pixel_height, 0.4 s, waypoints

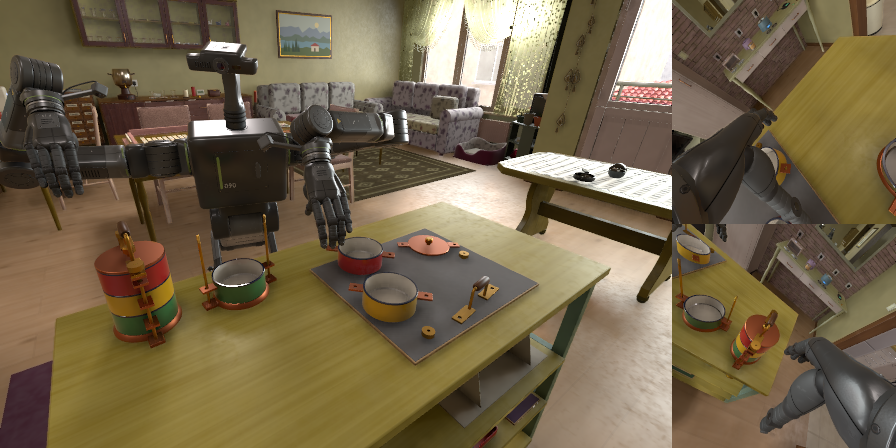R -539 233 678, 0 100 0, 56 0 -83, 96, tips 15 -12 123, 21 106 124, 4 106 125, -13 107 122, -28 104 102. L -36 322 641, -1 100 0, -30 -1 95, 96, tips 15 32 111, 21 -125 111, 5 -126 112, -13 -126 109, -30 -122 88. Base. Camera 508, 1 43 90, 100 -1 0

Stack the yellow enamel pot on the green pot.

R075180275 L380261122499550499500t499500500i500500499m500499500r500501500l500500500 B500500500
